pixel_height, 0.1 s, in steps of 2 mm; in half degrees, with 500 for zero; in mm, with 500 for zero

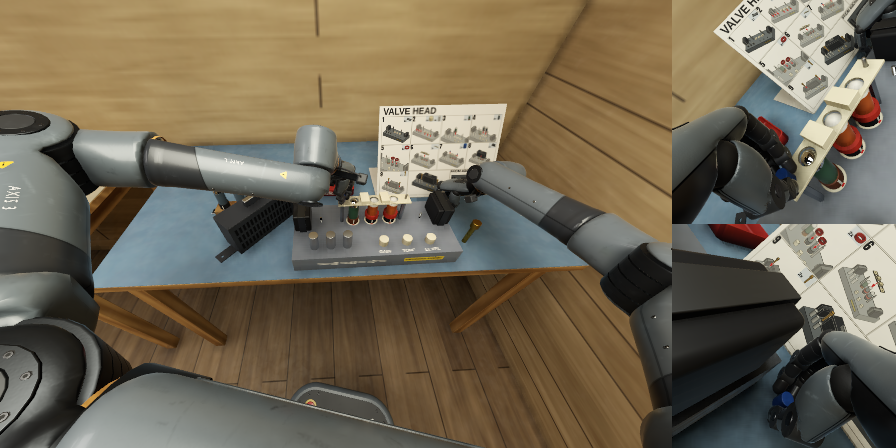R 363 543 552, 1 100 1, -48 0 88, 13, tips 18 34 122, 25 63 124, 6 65 124, -13 42 58. L 18 404 449, 0 100 0, -36 1 -93, 5, tips 17 -37 122, 25 -58 124, 6 -59 124, -14 -43 57. Camera 1358, 0 75 66, 100 0 0

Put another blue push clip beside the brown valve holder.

R440206408500500500515t499489501i501507501m500503500r500499505 L341194481500500500495t503480491i499513495m500510495r500500501
